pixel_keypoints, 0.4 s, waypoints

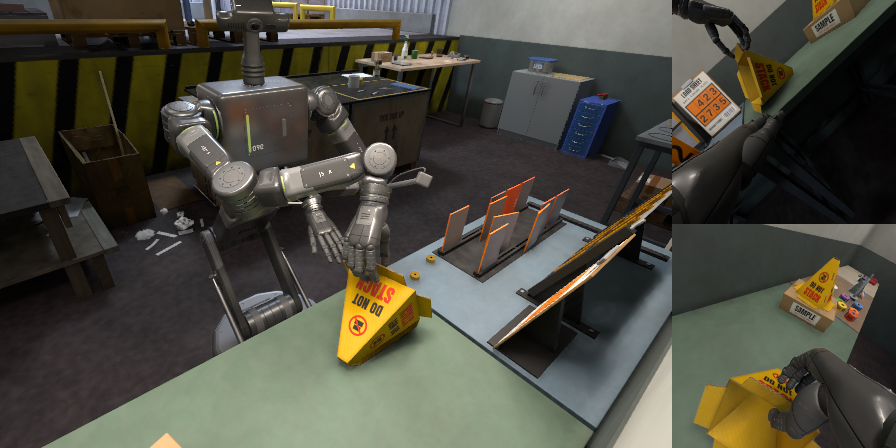R 90 94 762, 23 85 47, -53 51 -67, 35, tips 15 22 124, 21 72 126, 4 72 125, -12 72 121, -28 74 109. L -47 99 1126, 9 95 31, -44 -24 86, 29, tips 55 -104 74, 27 -144 97, 4 -153 102, -18 -145 97, -40 -123 85. Base. Camera 1487, 3 -85 -53

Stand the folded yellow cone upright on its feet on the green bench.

R531492500546556496537575505t500505500i500493500m500495500r500495500l500494500 L480492500481543500487550501t500500500i500500500m500500501r500500500l500500500 B500500500
